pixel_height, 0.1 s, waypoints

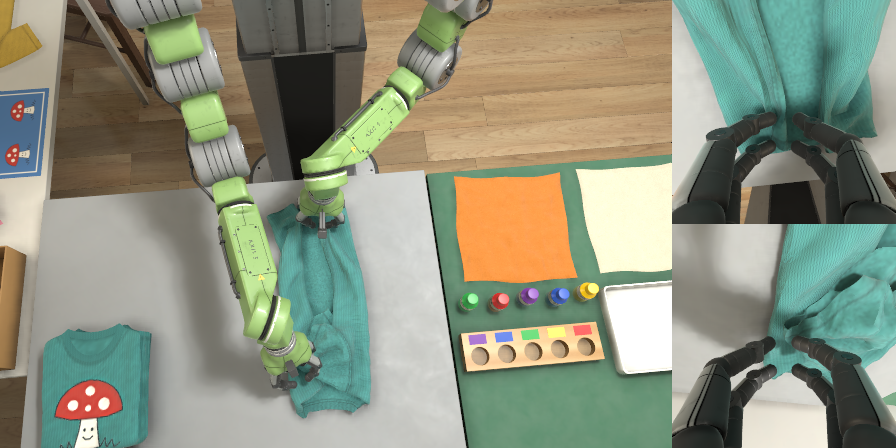R -77 1136 58, 15 94 -31, 92 -2 40, 17, tips 19 -16 146, 18 16 147, -18 16 147, -18 -17 147. L -34 1151 401, -6 100 -1, -100 -6 1, 17, tips 18 17 147, 18 -16 146, -18 -17 147, -18 16 146. Base. Camera 1179, 0 95 32, 100 0 0

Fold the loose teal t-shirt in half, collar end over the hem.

R288373046500502501499t500500500i500500500m500500500r500500499 L312217030500500500499t500500500i500500500m500499500r500501501 B500500500
